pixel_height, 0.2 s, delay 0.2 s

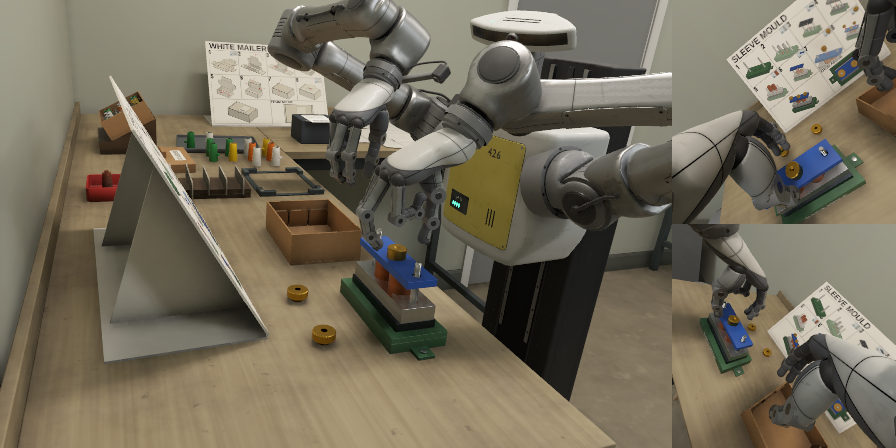R 54 235 878, 0 100 0, -63 0 -78, 42, tips 14 21 134, 26 80 135, 7 80 135, -11 43 71. L 104 264 691, -1 100 1, 93 1 36, 54, tips 13 -15 134, 26 -85 136, 7 -86 136, -11 -44 69. Base. Camera 388, 3 35 94, 100 -8 0

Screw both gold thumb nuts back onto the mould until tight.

R357172153500500500499t500499500r500500500 L399229131500500500501t500500500i500499500m500500500r500500502 B500500500
